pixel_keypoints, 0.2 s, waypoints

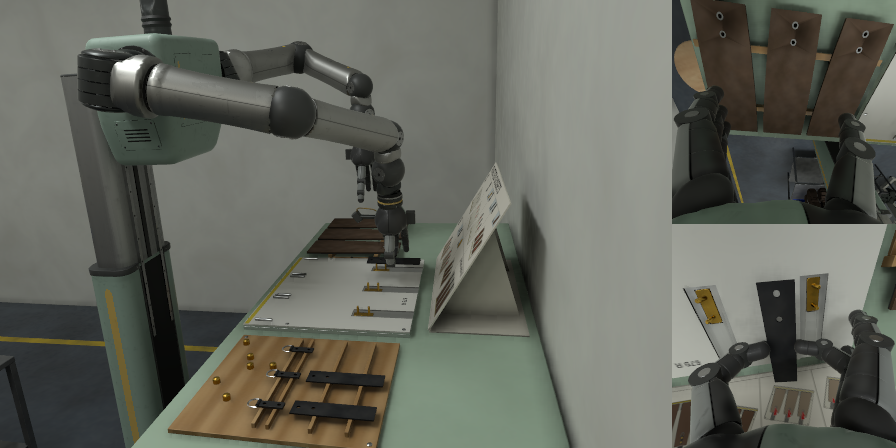R 142 90 1312, 9 92 39, 22 -40 89, 25, tips 0 -24 129, 23 78 145, 0 19 131, -23 77 145. L 88 -99 1623, 5 96 27, -21 28 -94, 126, tips 0 76 145, 23 -74 147, 0 -74 147, -23 -74 147. Base. Camera 505, -6 -96 -28

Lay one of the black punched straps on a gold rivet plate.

R556482531559551536560543526t500507497i500500500m500491496r500500500 L526392500
